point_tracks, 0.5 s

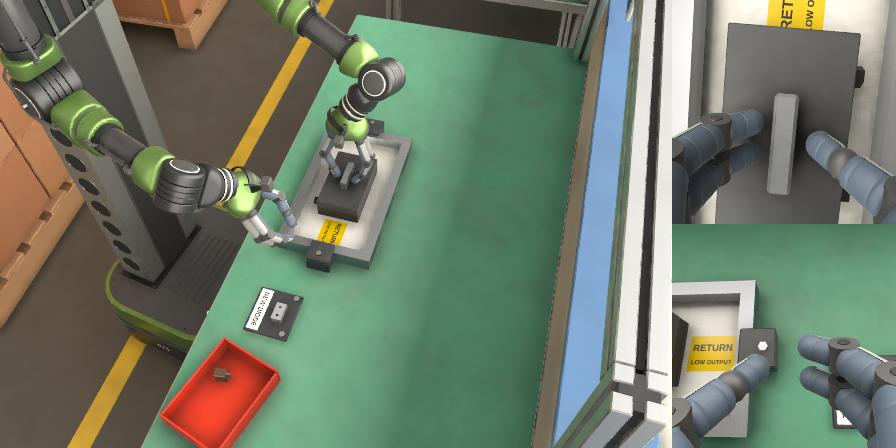R -93 9 1202, 66 57 49, -24 78 -57, 18, tips 0 -18 145, 12 17 147, -12 17 147. L 24 -111 1380, 1 81 59, -94 -19 27, 28, tips 0 23 145, 12 -22 146, -12 -23 147. Camera 1114, -5 -60 -80
0: (238.7, 190.2, 1.142)
1: (288.4, 220.0, 1.213)
2: (282.5, 236.1, 1.191)
3: (0.000, -0.018, 0.145)
4: (0.012, 0.017, 0.147)
5: (-0.012, 0.017, 0.147)
10: (346.2, 121.5, 1.309)
11: (335.6, 169.8, 1.386)
12: (356.7, 173.5, 1.373)
13: (0.000, 0.023, 0.145)
14: (0.012, -0.022, 0.146)
15: (-0.012, -0.023, 0.147)

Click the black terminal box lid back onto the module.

0: (238.6, 190.2, 1.142)
1: (288.3, 219.9, 1.213)
2: (282.4, 236.2, 1.191)
3: (0.000, -0.018, 0.146)
10: (337.9, 95.3, 1.299)
11: (337.0, 149.5, 1.366)
12: (358.1, 149.1, 1.348)
13: (0.000, 0.023, 0.146)
15: (-0.012, -0.022, 0.147)
